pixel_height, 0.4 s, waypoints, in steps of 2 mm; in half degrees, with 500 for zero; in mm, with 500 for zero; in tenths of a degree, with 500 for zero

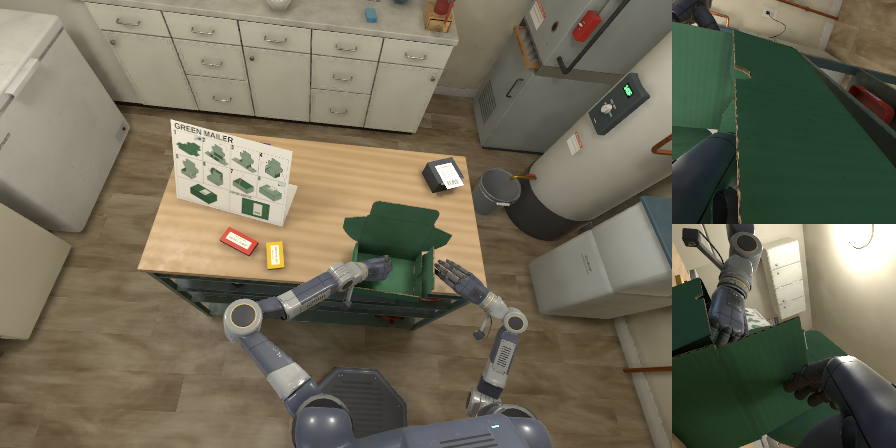R 451 991 329, -39 56 73, -75 -65 11, 92, tips 15 -6 124, 20 101 125, 4 102 125, -12 102 122, -28 102 103. L 237 1074 380, 16 80 58, -99 9 14, 33, tips 13 -23 125, 21 -71 126, 4 -71 125, -12 -72 121, -28 -73 109. Base. Camera 1972, 8 89 45, 100 -9 0

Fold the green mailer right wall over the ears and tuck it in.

R440271493501501501471t500514501i500484501m500483500r500482500l501487506 L373267442497500499502t518502500i500499500m500500500r500501500l500500500 B500500500
